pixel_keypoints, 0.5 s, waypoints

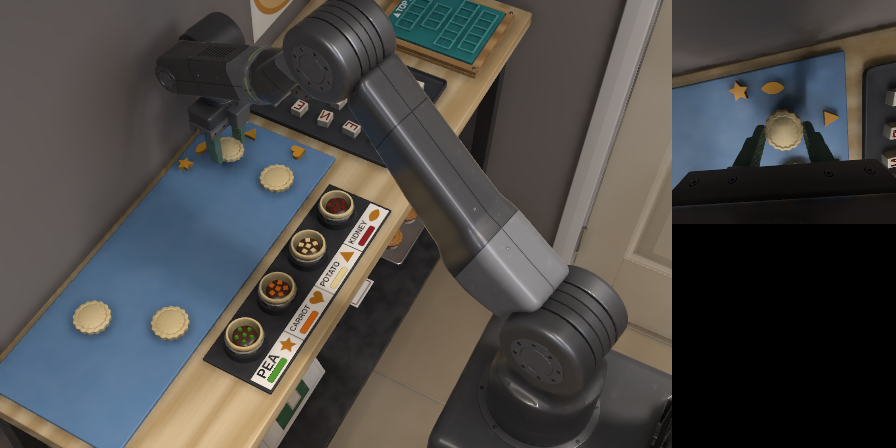R -181 -131 1593, 0 61 79, 58 -64 49, 47. Base. Camera 1226, 0 -61 -79

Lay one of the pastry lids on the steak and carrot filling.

R394331458389428461412392460
